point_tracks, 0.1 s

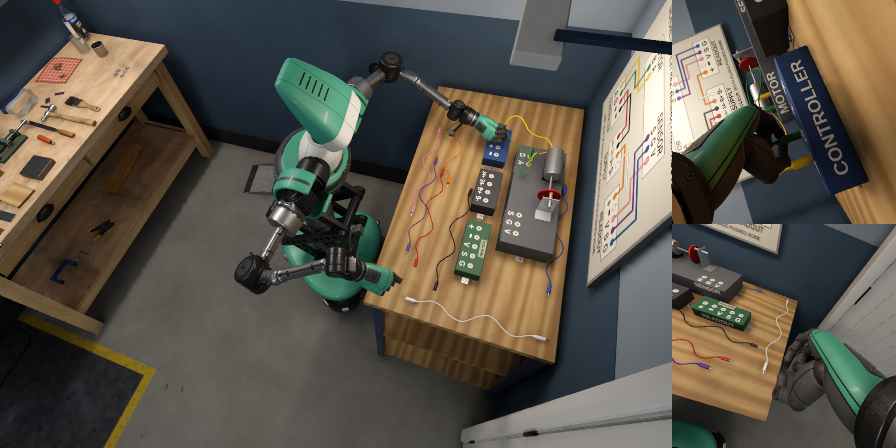R 144 153 1188, 23 17 96, 90 33 -28, 9, tips 17 30 106, 18 64 108, 6 43 74, -10 40 66, -22 39 59. L 673 -357 1589, 96 -3 29, -19 -82 53, 0, tips 16 -41 106, 19 -50 109, 7 -45 63, -10 -43 56, -22 -41 51. Base. Camera 1347, -11 -49 -86
0: (378.5, 272.6, 1.073)
1: (379.1, 273.0, 1.192)
2: (388.2, 276.6, 1.184)
3: (0.017, 0.030, 0.106)
4: (0.018, 0.064, 0.108)
5: (0.006, 0.043, 0.074)
6: (-0.010, 0.040, 0.066)
7: (-0.022, 0.039, 0.059)
10: (479.4, 131.8, 1.554)
11: (504.1, 131.1, 1.594)
12: (506.2, 134.6, 1.583)
13: (0.016, -0.041, 0.106)
14: (0.019, -0.050, 0.109)
15: (0.007, -0.045, 0.063)
16: (-0.010, -0.043, 0.056)
17: (-0.022, -0.041, 0.051)
base: (0.000, 0.000, 0.000)

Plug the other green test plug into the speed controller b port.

0: (377.8, 272.7, 1.073)
1: (378.5, 273.2, 1.192)
2: (387.7, 276.8, 1.184)
3: (0.017, 0.029, 0.106)
4: (0.017, 0.064, 0.108)
7: (-0.021, 0.039, 0.059)
10: (478.7, 131.4, 1.549)
11: (503.6, 130.8, 1.590)
12: (505.8, 134.5, 1.579)
13: (0.018, -0.033, 0.107)
14: (0.018, -0.061, 0.107)
15: (0.007, -0.044, 0.073)
16: (-0.009, -0.039, 0.063)
17: (-0.021, -0.039, 0.058)
